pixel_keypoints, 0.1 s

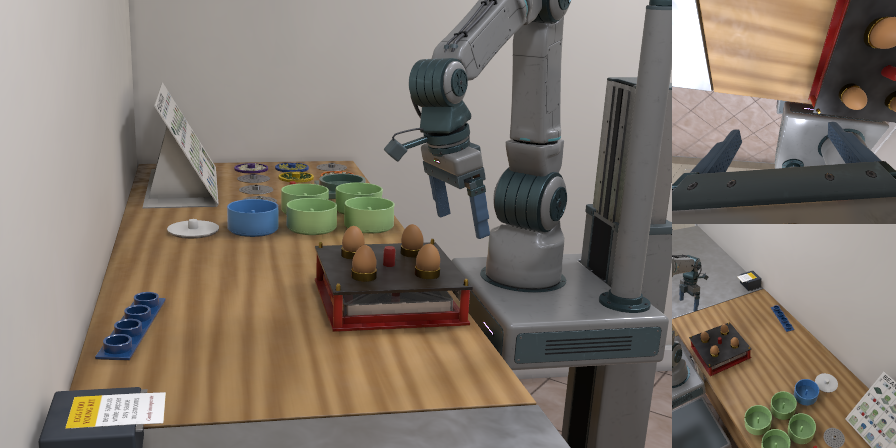R 199 -8 1331, 22 90 38, -38 -28 88, 110. Base. Camera 609, 2 -95 -30

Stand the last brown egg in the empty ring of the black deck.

done
